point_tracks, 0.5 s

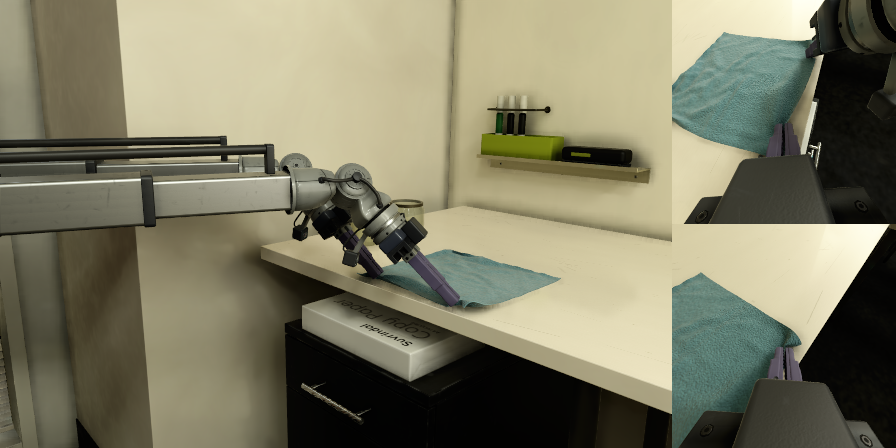R 182 115 912, 67 74 -6, -31 21 -93, 2. L 71 85 1048, 62 76 -17, -47 19 -86, 2. Camera 1068, 0 -98 -22
0: (398.3, 239.8, 0.919)
1: (450.5, 293.3, 0.922)
2: (448.8, 297.9, 0.902)
10: (332.7, 219.6, 1.069)
11: (371.2, 271.2, 1.039)
12: (376.2, 268.0, 1.058)

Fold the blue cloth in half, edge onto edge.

0: (355.8, 232.6, 0.929)
1: (413.4, 280.0, 0.929)
2: (410.5, 284.8, 0.906)
10: (298.2, 213.3, 1.080)
11: (339.3, 259.6, 1.042)
12: (345.5, 256.3, 1.064)
